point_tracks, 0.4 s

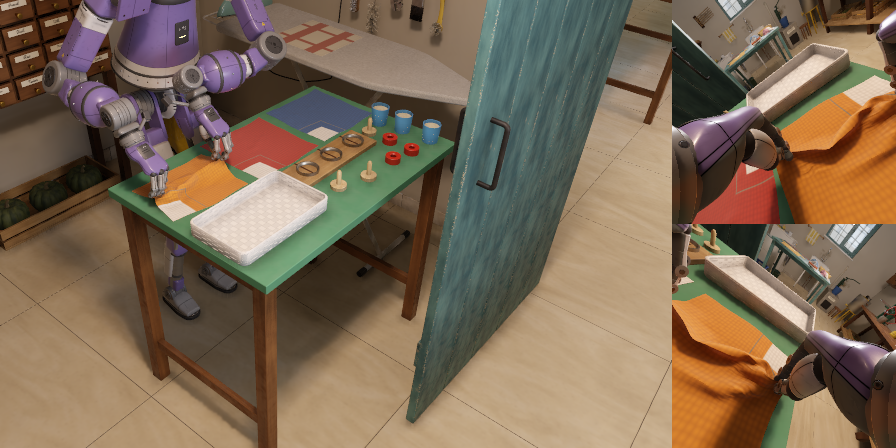R -473 -91 1728, -5 79 61, 79 41 -47, 0, tips 16 39 125, 22 51 126, 3 45 125, -13 47 122. L -348 -196 1848, -5 79 61, -79 -41 46, 0, tips 12 -59 117, 21 -48 122, 4 -66 125, -12 -57 122. Base. Camera 1853, 5 -79 -61
0: (152.4, 150.4, 1.655)
1: (155.5, 187.6, 1.732)
2: (160.5, 190.5, 1.723)
3: (0.016, 0.039, 0.125)
4: (0.022, 0.051, 0.126)
5: (0.003, 0.045, 0.125)
6: (-0.013, 0.047, 0.122)
10: (210.6, 117.0, 1.775)
11: (210.8, 153.2, 1.853)
12: (215.7, 155.7, 1.844)
13: (0.012, -0.059, 0.117)
14: (0.021, -0.048, 0.122)
15: (0.004, -0.066, 0.125)
16: (-0.012, -0.057, 0.122)
base: (0.000, 0.000, 0.000)

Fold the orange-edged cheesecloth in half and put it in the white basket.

0: (151.7, 145.4, 1.646)
1: (154.8, 183.0, 1.723)
2: (159.8, 185.8, 1.714)
3: (0.021, 0.082, 0.100)
4: (0.017, 0.024, 0.111)
5: (0.006, 0.034, 0.118)
10: (210.7, 116.4, 1.773)
11: (210.8, 152.4, 1.852)
12: (215.7, 155.0, 1.843)
13: (0.020, -0.078, 0.104)
14: (0.019, -0.034, 0.115)
15: (0.005, -0.056, 0.120)
